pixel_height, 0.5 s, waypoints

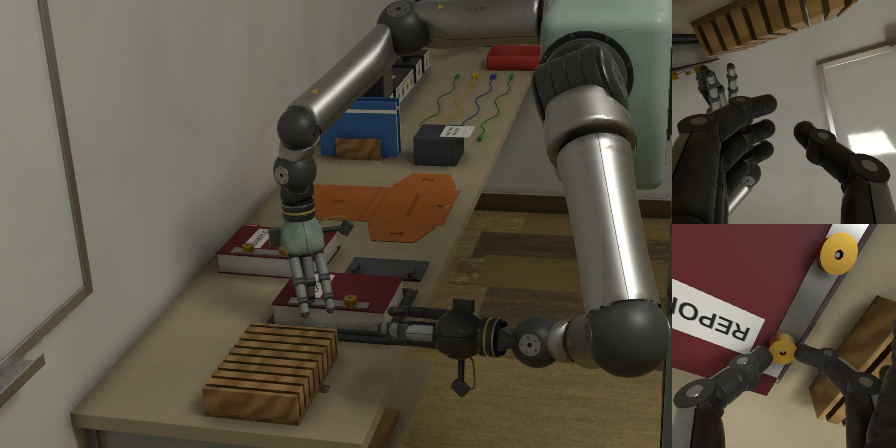R -109 881 1842, 1 100 -6, 26 -6 -96, 17, tips 0 -19 143, 23 90 139, 0 16 145, -23 89 139. L 39 818 1568, -89 7 44, -43 -37 -82, 15, tips 0 18 144, 23 -15 146, 0 -15 146, -23 -15 146. Base. Camera 956, -2 38 93, 100 6 0

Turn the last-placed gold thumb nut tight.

R305292074501547499483t500526487i500493504m500461476r500490505 L392326138500500500499t500500500i500499500m500500500r500500500 B500500500
